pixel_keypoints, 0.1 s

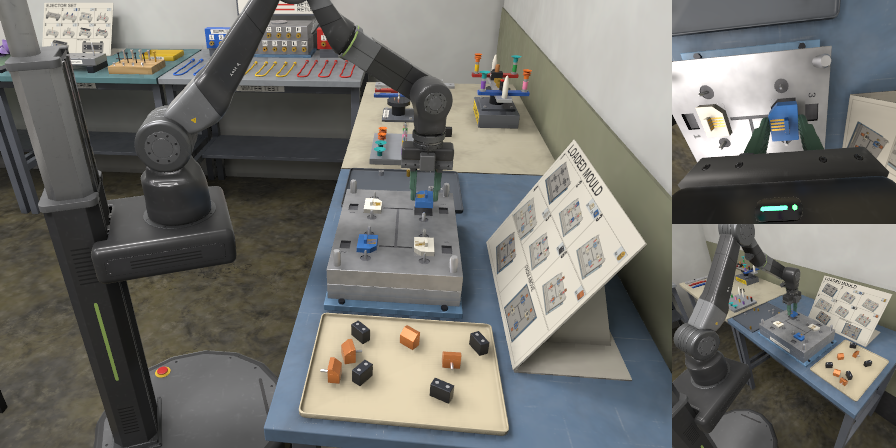R 201 -67 1264, 1 87 49, 99 5 -12, 39. Base. Camera 687, -2 -87 -49

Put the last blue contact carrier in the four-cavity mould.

R590388503577461502598462503 B500500500
